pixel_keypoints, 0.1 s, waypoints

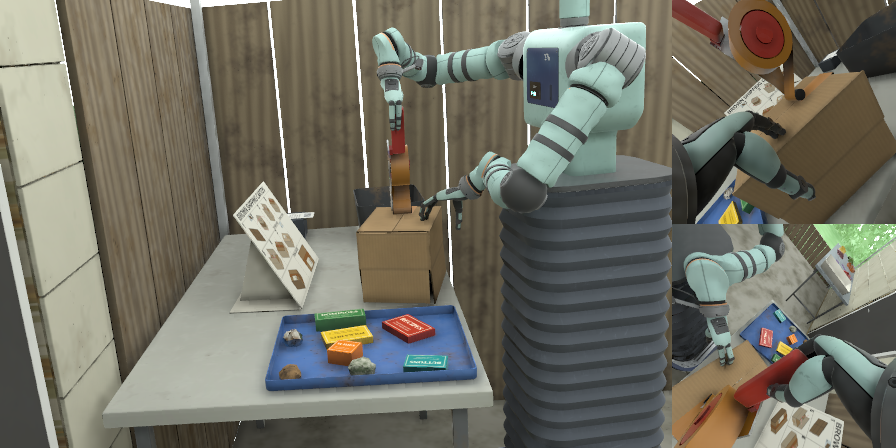R 155 -256 1777, 9 87 48, -9 49 -87, 17, tips 12 24 104, 17 53 106, 4 54 105. L 275 -7 1801, -12 88 46, 92 28 -28, 77, tips 13 4 105, 18 -83 105, 3 -89 104. Base. Camera 660, -8 -96 -25

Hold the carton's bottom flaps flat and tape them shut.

R553284472555352469555357477t502526489i500483494m500493497 L612435502619503502590492500t500500500i500501500m501514503 B500500499
